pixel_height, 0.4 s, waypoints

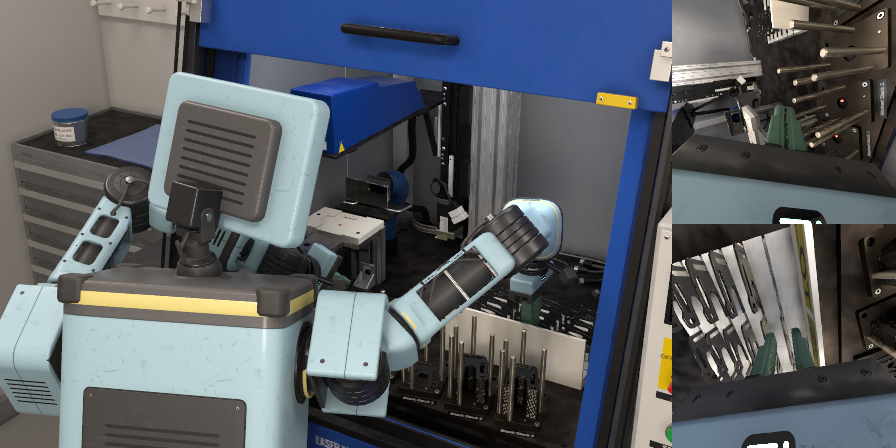R 371 990 1703, 4 100 -2, -55 0 -84, 22. L -10 880 1686, 53 53 67, -51 82 -25, 2. Base. Camera 1083, -1 41 91, 100 2 0

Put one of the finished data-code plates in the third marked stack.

R530338057500500500500 L342314130499500500498 B500500500
